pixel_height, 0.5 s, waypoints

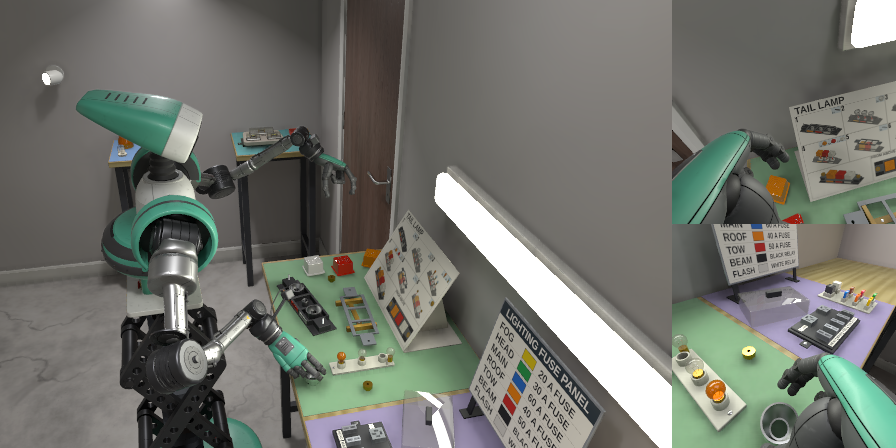R -46 1070 1221, 43 85 32, 60 0 -80, 61, tips 15 9 124, 24 84 125, 7 85 125, -10 40 66, -21 40 59. L 26 807 1762, 15 89 -43, -94 0 -33, 69, tips 15 -5 124, 24 -89 126, 6 -89 126, -10 -40 66, -21 -39 60. Base. Camera 1124, 1 46 89, 100 -2 0

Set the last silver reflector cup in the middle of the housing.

R311373029499500501501t500500500i500500500m500500500r500500500l500500500 L339191317500500500499t500500500i500499500m500500500r500500499l500500500
